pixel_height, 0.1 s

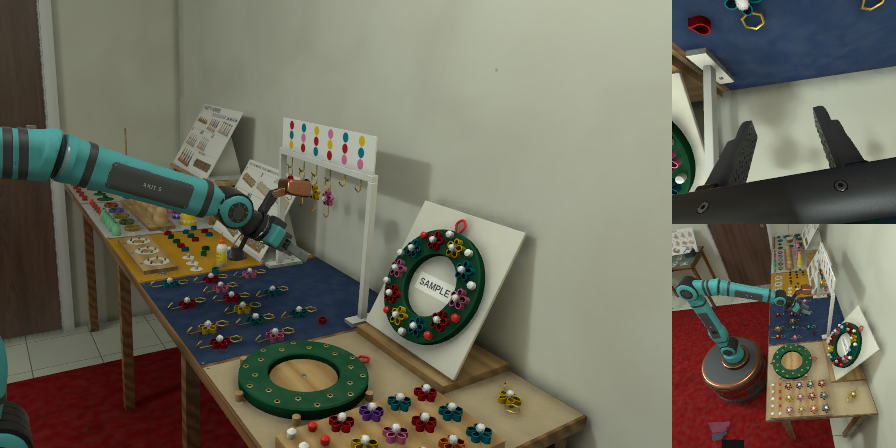R -74 443 1311, 66 61 44, -59 6 80, 56. Base. Camera 601, 2 26 96, 100 -6 0

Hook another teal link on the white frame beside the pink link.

R297261137487501520500 B500500500
